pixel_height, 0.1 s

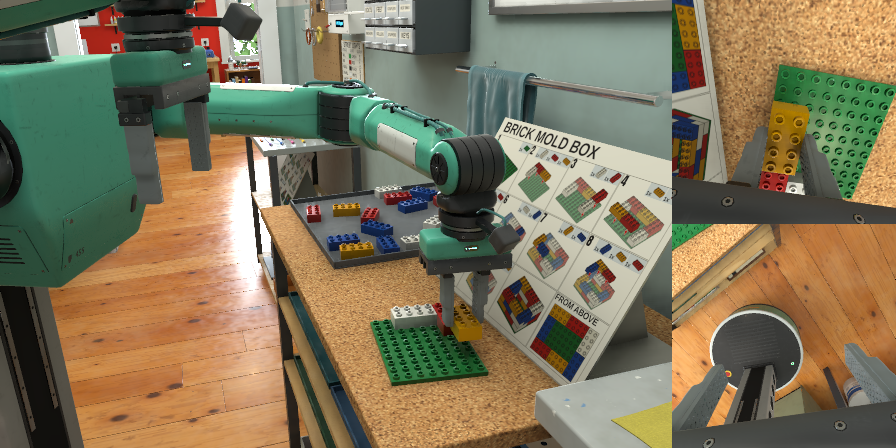R -167 145 584, 0 100 0, -18 0 -98, 110. L 153 392 720, 0 100 1, -99 0 -12, 30. Base. Camera 451, -2 33 94, 100 5 0

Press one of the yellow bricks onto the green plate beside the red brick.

R177173306500500500500 L462313059500500500470 B500500500
